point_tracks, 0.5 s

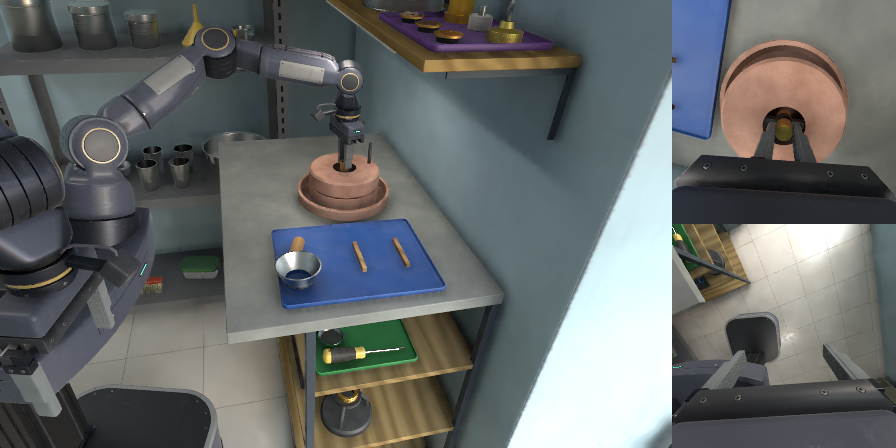R -291 151 514, -4 83 56, -5 56 -83, 110. L 24 -168 1219, -3 83 56, -44 -52 74, 23. Camera 653, 3 -83 -56
0: (42.8, 275.5, 0.447)
1: (104.3, 315.2, 0.568)
2: (43.3, 408.4, 0.460)
10: (346.0, 117.5, 1.151)
11: (340.4, 157.0, 1.234)
12: (347.6, 163.7, 1.203)

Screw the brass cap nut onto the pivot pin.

0: (42.7, 275.7, 0.447)
1: (104.3, 315.3, 0.568)
2: (43.4, 408.6, 0.460)
10: (346.1, 117.5, 1.151)
11: (339.2, 155.9, 1.240)
12: (348.9, 165.0, 1.198)
